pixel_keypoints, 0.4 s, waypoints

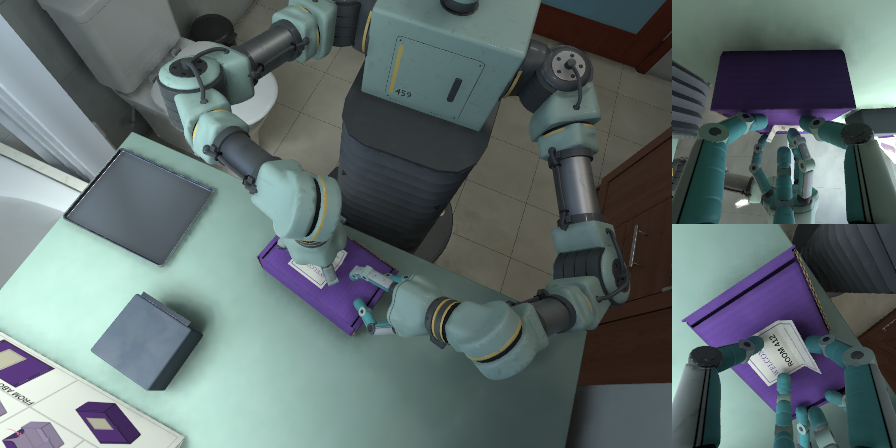R -28 52 691, 4 31 95, 99 10 -7, 52, tips 0 -34 147, 30 17 146, -29 17 146. L 50 108 667, -63 -15 77, -27 96 -4, 43, tips 0 28 146, 26 -15 146, -26 -15 146. Base. Camera 745, 4 -40 -92

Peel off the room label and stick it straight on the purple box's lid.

R480509502467535501504541502t500500501i500500500m500500500 L582627505523622506533564505t500506502i500500500m499500500 B500500500
